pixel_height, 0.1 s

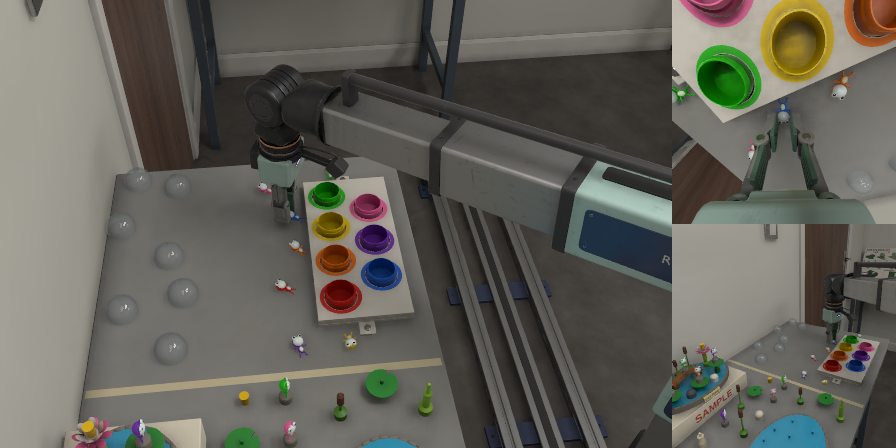R -86 842 853, 0 100 0, -29 0 -96, 15. Base. Camera 861, 0 72 70, 100 0 0

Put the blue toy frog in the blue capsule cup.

R285204031500500500493 B500500500
